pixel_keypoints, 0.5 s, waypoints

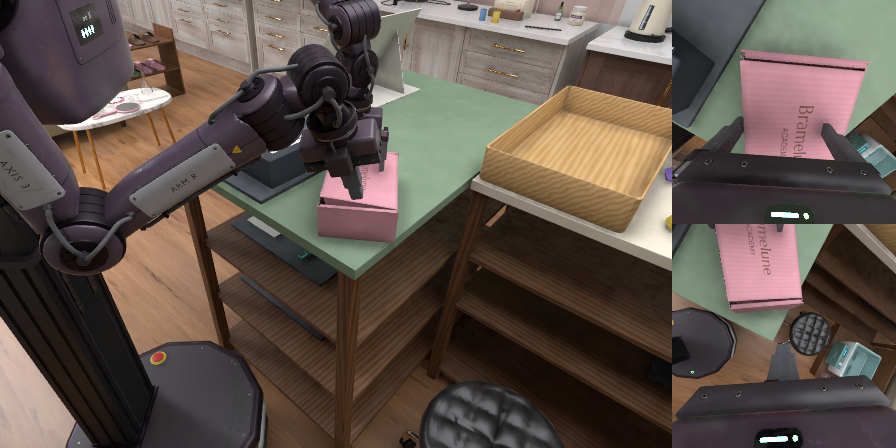R 33 -54 680, 27 61 75, 96 -9 -27, 0. L 39 -133 913, 1 80 61, 99 7 -11, 110. Base. Camera 544, 1 -79 -61

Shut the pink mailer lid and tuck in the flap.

R500365502514450502526448502 L503307484530392487473385484 B500500500
